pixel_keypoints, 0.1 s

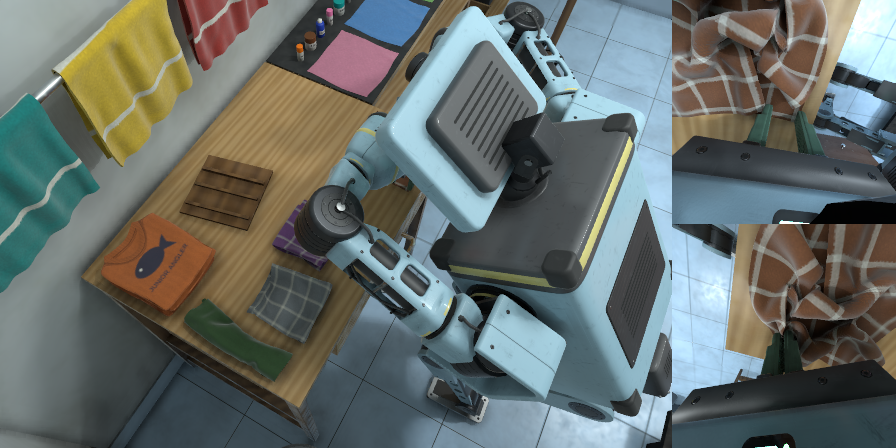R 200 -220 1252, 3 48 88, -100 6 0, 4. L 158 -102 1185, 2 48 88, 86 44 -26, 33. Base. Camera 1811, -2 -48 -88

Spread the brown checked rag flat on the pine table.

R584319501585368501573369501 L570390503574442503555428503
